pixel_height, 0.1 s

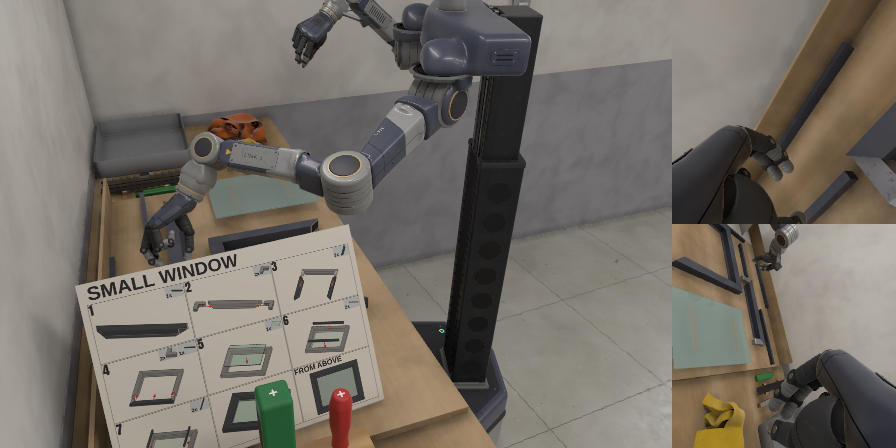R -97 416 1624, -42 90 9, -48 -14 -87, 4, tips 15 37 124, 24 56 125, 6 57 125, -10 40 66, -21 39 60. L -343 642 932, 12 93 -36, 96 -2 27, 39, tips 15 -20 124, 24 -74 125, 7 -74 125, -10 -40 66, -21 -39 59. Base. Camera 749, 0 51 86, 100 1 0

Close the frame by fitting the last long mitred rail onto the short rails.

R303060333500500500501t500499500i500500500m500500500r500500500l500500500 L171241115497499500501t500500500i500499500m500500500r500500500l501500500 B500500500
